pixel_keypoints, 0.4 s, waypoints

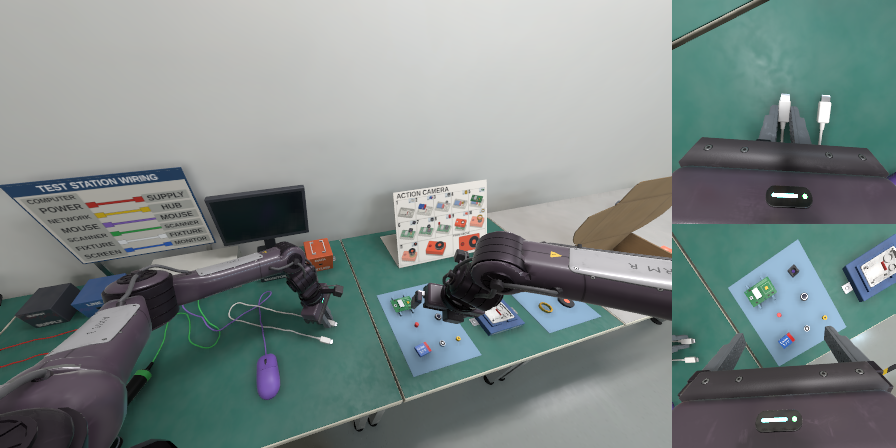R 262 216 573, 8 52 85, 98 14 -17, 110. L -26 310 717, 33 79 52, -27 61 -75, 15. Base. Camera 709, 0 -77 -63

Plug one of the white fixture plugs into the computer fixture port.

R618608500 L463587417479626442481617429 B500500500
